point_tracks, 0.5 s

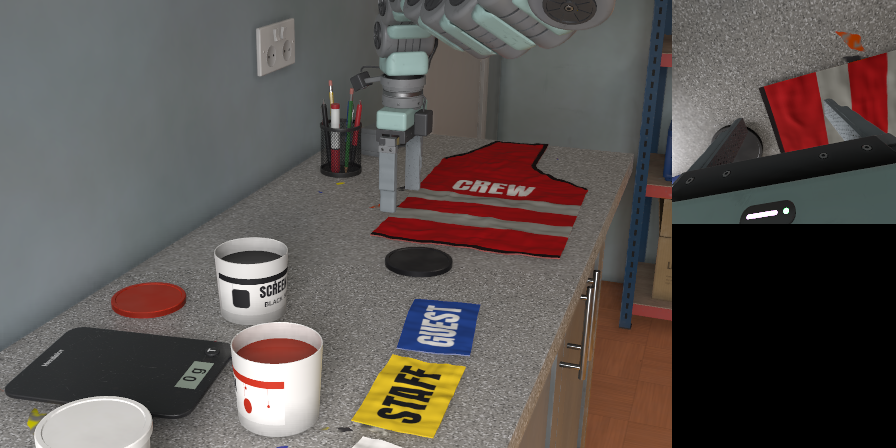R 104 -50 1504, 0 94 34, 38 -32 87, 110. Base. Camera 539, 0 -94 -34
0: (401.5, 118.5, 1.463)
1: (386.3, 204.0, 1.447)
2: (412.6, 180.5, 1.560)
base: (0.000, 0.000, 0.000)

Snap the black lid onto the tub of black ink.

0: (414.0, 144.0, 1.386)
1: (398.1, 234.5, 1.371)
2: (425.0, 207.4, 1.483)
